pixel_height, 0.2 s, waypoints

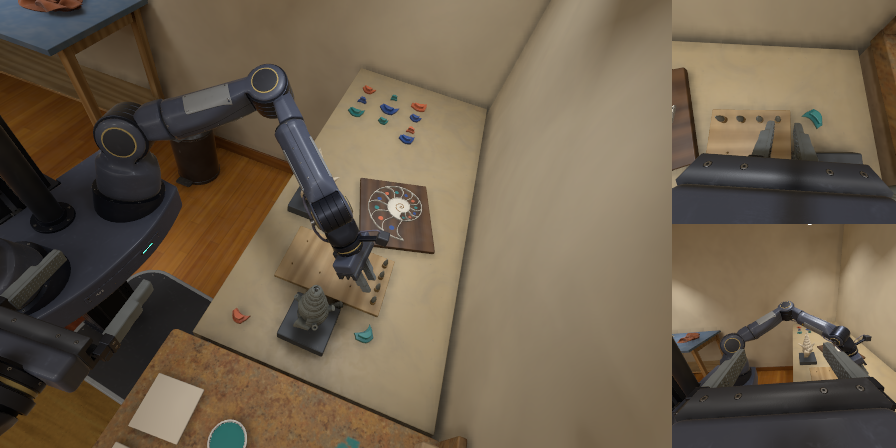R -238 434 215, 27 7 96, 96 2 -27, 110. L 183 758 405, 50 83 -24, -41 -2 -91, 26. Base. Camera 875, 11 79 60, 99 -14 0

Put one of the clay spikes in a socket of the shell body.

R097276440500500500500 L370285089501497497500 B500500500
